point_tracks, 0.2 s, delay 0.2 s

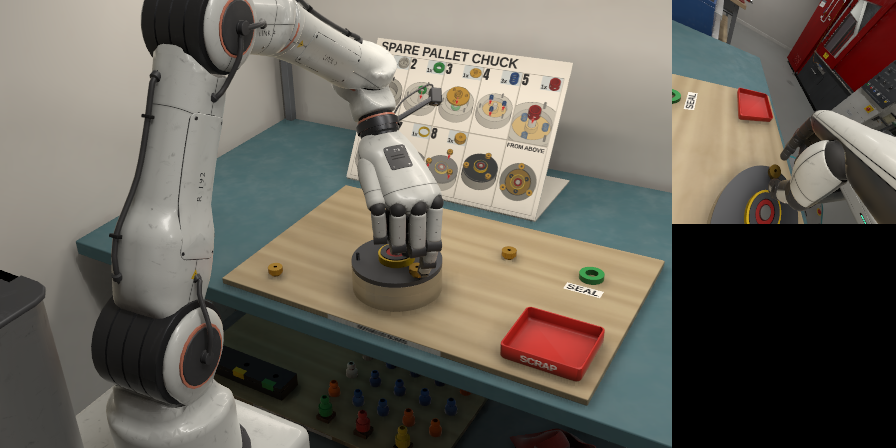R 123 48 1276, 7 87 49, 32 45 -83, 22, tips 21 36 177, 21 97 178, 9 62 105, -14 57 93, -30 56 85. Base. Camera 776, -6 -87 -49
0: (413.0, 185.0, 1.217)
1: (409.4, 247.7, 1.293)
2: (420.4, 260.7, 1.258)
3: (0.021, 0.036, 0.177)
4: (0.021, 0.097, 0.178)
5: (0.009, 0.062, 0.105)
6: (-0.014, 0.057, 0.093)
7: (-0.030, 0.056, 0.085)
base: (0.000, 0.000, 0.000)

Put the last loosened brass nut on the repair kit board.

0: (414.0, 185.3, 1.221)
1: (421.2, 248.5, 1.294)
2: (408.6, 260.9, 1.264)
